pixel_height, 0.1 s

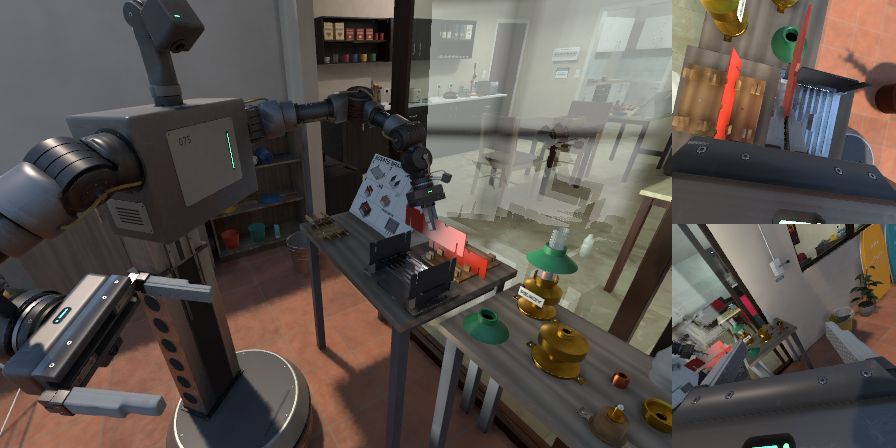R -172 243 228, 98 17 -2, -6 21 -98, 110. L 282 448 844, 23 88 -41, -88 1 -47, 3. Base. Camera 634, -2 45 89, 100 4 0

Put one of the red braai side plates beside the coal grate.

R178340391 L429227186500500500497 B500500500
